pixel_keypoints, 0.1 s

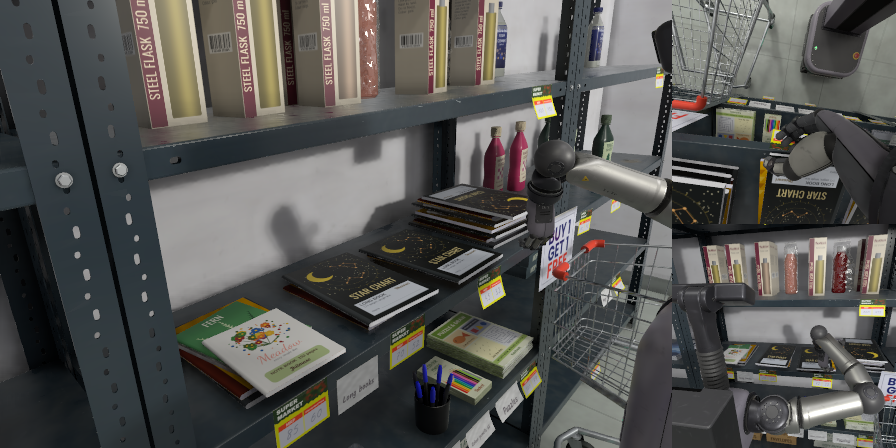R 421 14 1015, 0 23 97, 6 97 -23, 27, tips 13 20 104, 18 60 105, 4 59 105, -10 59 102. Base. Camera 459, -5 -95 -32

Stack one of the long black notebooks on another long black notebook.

R709475560684483552687508554t500500500i500500500m500500500 B500500500
